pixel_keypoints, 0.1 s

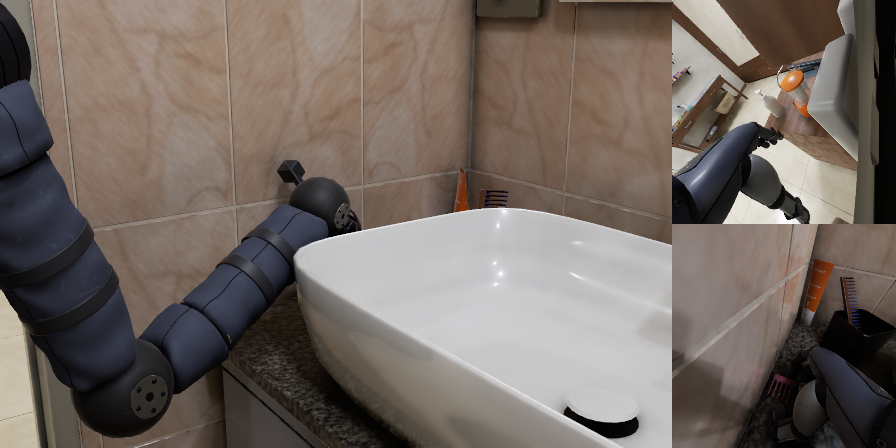R 16 98 1123, -24 74 63, 84 -16 51, 29, tips 16 16 107, 16 77 108, 6 44 74, -10 40 66, -21 39 59. L -305 -229 1152, 2 96 27, -22 27 -94, 96, tips 15 12 123, 21 -106 124, 4 -106 125, -13 -107 122, -28 -104 102. Camera 402, -1 -96 -28

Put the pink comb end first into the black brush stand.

R535514498500612500525603497t500505500i500495500m500500500r500500500l500500500 L285140499273269499310259499
